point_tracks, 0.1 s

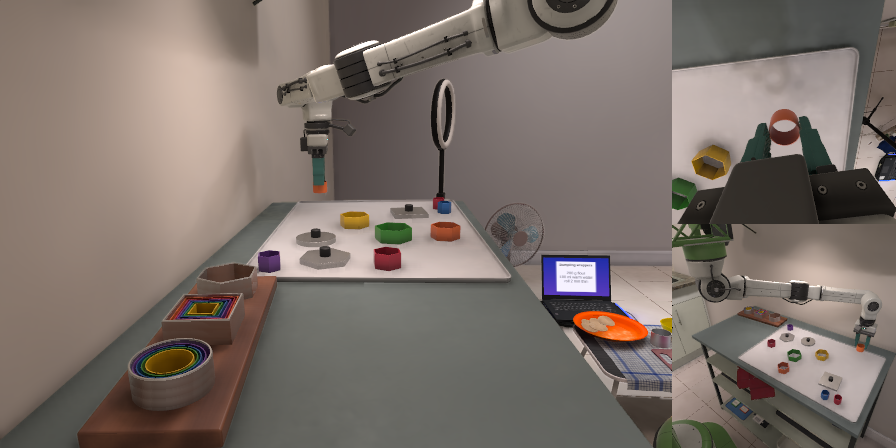R -46 -121 1282, 2 97 25, 2 -25 97, 38. Base. Camera 289, -3 -97 -25
0: (316.7, 133.6, 1.252)
1: (317.6, 180.2, 1.254)
2: (318.8, 176.8, 1.310)
base: (0.000, 0.000, 0.000)

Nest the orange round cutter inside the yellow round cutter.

0: (313.3, 127.4, 1.204)
1: (314.5, 175.7, 1.208)
2: (315.7, 172.7, 1.258)
